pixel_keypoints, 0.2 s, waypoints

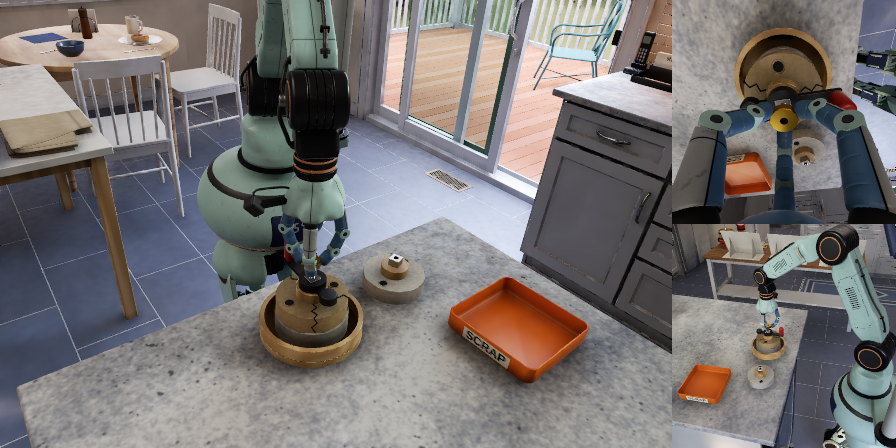R -36 55 787, -5 84 54, 7 -54 84, 24, tips 0 -21 146, 19 9 146, -15 10 146. Base. Camera 617, 5 -84 -53

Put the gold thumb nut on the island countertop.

R479423480475539489477521475t500510496i486491493m511494494 B499500500
